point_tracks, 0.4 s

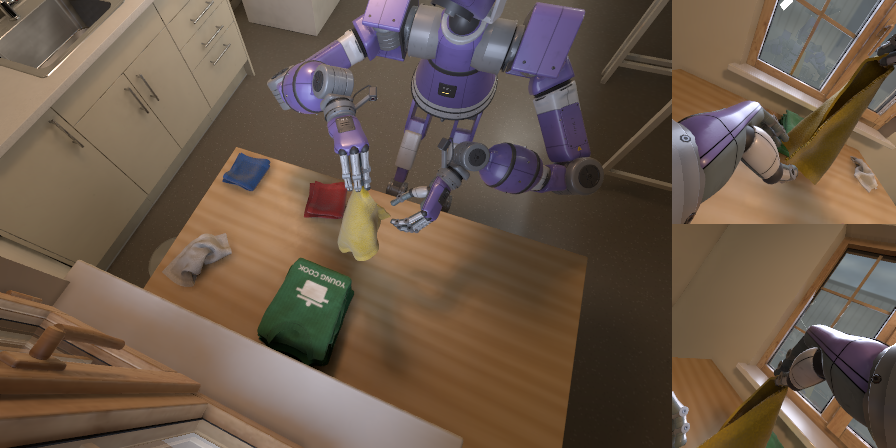R 55 -83 709, 19 90 40, 10 39 -92, 0, tips 15 41 125, 22 51 126, 3 51 126, -13 47 122. L 153 -31 878, -82 23 52, 2 -90 44, 40, tips 15 -19 124, 21 -74 126, 4 -74 125, -12 -75 121. Base. Camera 1816, -8 -44 -90
0: (351.9, 123.3, 0.661)
1: (361.1, 181.1, 0.718)
2: (362.7, 183.8, 0.700)
3: (0.015, 0.041, 0.125)
4: (0.022, 0.051, 0.126)
5: (0.003, 0.051, 0.126)
6: (-0.013, 0.047, 0.122)
10: (441.6, 198.3, 0.816)
11: (394.6, 200.7, 0.891)
12: (395.8, 221.5, 0.865)
13: (0.015, -0.019, 0.124)
14: (0.021, -0.074, 0.126)
15: (0.004, -0.074, 0.125)
16: (-0.012, -0.075, 0.121)
base: (0.000, 0.000, 0.000)

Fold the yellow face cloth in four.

0: (351.8, 123.3, 0.661)
1: (361.1, 181.1, 0.718)
2: (362.7, 183.9, 0.700)
3: (0.021, 0.087, 0.096)
4: (0.018, 0.023, 0.111)
5: (0.005, 0.036, 0.118)
10: (441.6, 198.5, 0.816)
11: (394.7, 200.8, 0.892)
12: (395.9, 221.8, 0.866)
